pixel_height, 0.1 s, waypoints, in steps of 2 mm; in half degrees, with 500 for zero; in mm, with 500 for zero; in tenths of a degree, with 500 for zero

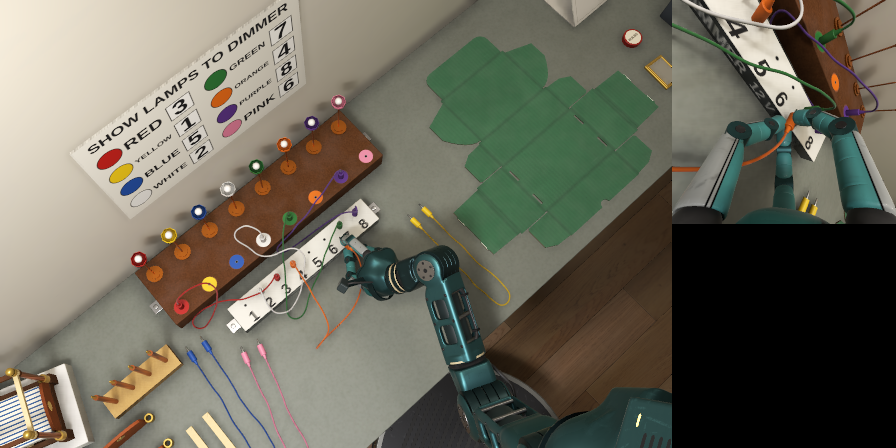R 24 1397 378, -51 63 58, 45 -38 81, 6, tips 0 -6 151, 18 10 152, -6 4 152. Base. Camera 2211, 0 96 30, 100 0 0

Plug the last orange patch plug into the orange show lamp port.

R350249408500500499511t500524483i466480474m530482472 B500500500
